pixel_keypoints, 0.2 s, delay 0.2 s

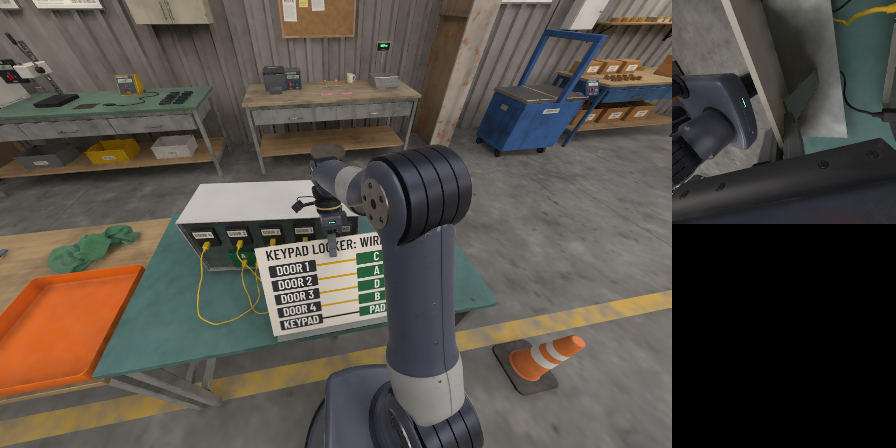R -10 78 634, 8 94 33, -15 -32 94, 4. Base. Head 0 45. Camera 760, 0 -71 -70

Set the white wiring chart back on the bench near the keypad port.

R492479502496541505496538493 B500500500 E501500
